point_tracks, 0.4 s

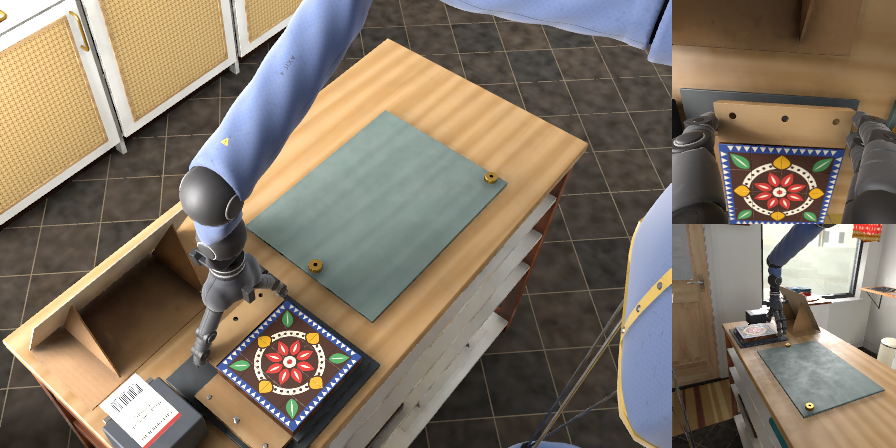R -175 174 1304, -1 60 80, 64 -61 46, 152, tips 0 -96 174, 15 97 174, -15 97 175. Base. Camera 1189, 1 -61 -79
0: (230.7, 284.4, 1.208)
1: (203.1, 353.2, 1.264)
2: (270.5, 288.7, 1.344)
3: (0.000, -0.096, 0.174)
4: (0.015, 0.097, 0.174)
5: (-0.015, 0.097, 0.175)
base: (0.000, 0.000, 0.000)

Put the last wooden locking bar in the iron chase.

0: (231.3, 287.8, 1.216)
1: (203.8, 356.0, 1.272)
2: (270.8, 291.8, 1.352)
3: (0.000, -0.062, 0.184)
4: (0.015, 0.073, 0.182)
5: (-0.015, 0.067, 0.185)
